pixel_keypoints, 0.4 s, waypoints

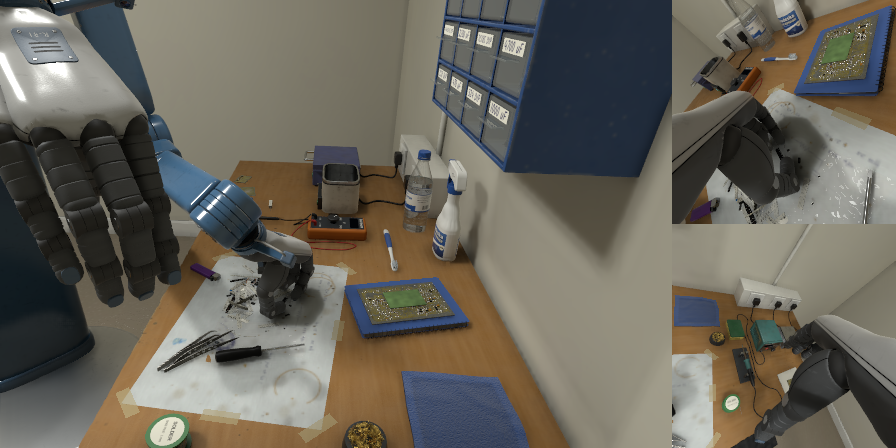R -207 9 409, -4 89 46, 71 35 -61, 136, tips 21 -15 175, 30 148 177, 6 149 178, -18 150 173, -40 147 146. L -97 161 853, -5 88 47, -51 38 -77, 13, tips 24 -41 154, 25 -90 156, 9 -62 101, -14 -58 89, -30 -56 81. Camera 538, 4 -89 -46

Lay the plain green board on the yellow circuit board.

R255322500253473500321563500 L450533491446616494454606489t500499500i500499500m500500501r500500501l500501501
